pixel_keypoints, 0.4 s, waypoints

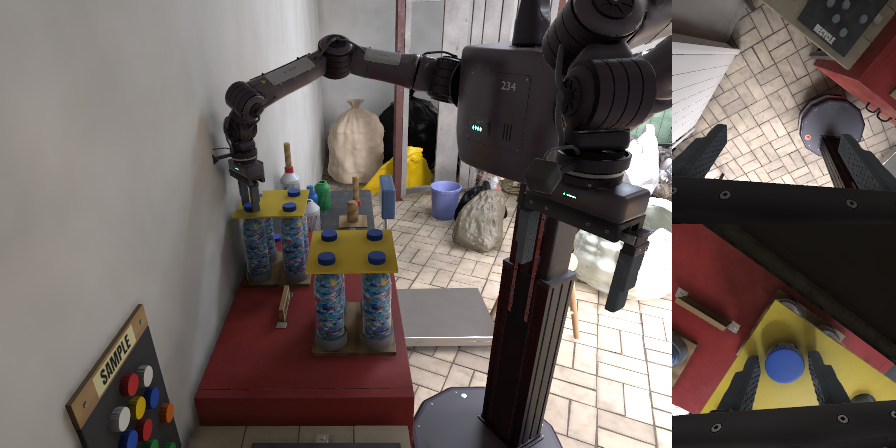R -230 -53 1198, 4 90 43, -61 -32 72, 47. L 275 60 530, 4 90 43, -48 -36 80, 110. Base. Camera 1602, -4 -90 -43

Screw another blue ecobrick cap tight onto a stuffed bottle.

R409407501418474509411467493 L748432500 B500500500
